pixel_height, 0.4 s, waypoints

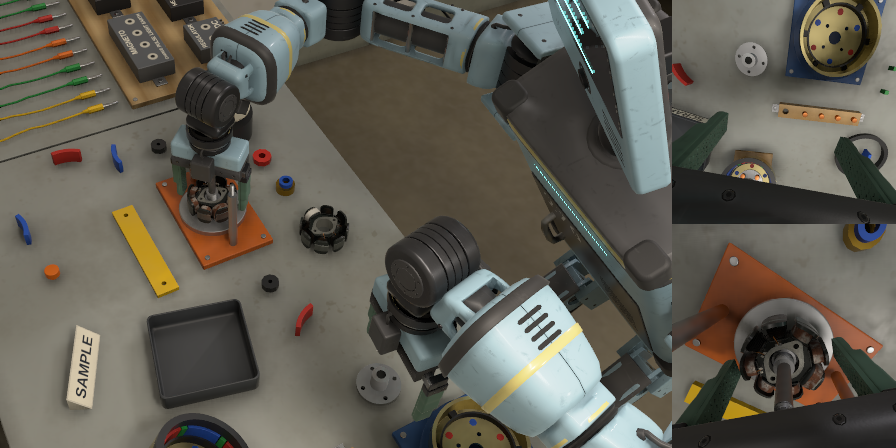R -117 976 869, 0 100 0, 97 0 -25, 95. L 146 811 466, -1 100 0, 41 1 -91, 110. Base. Camera 1029, 7 76 64, 100 -9 0

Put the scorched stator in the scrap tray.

R211193053500500500472 L398366218
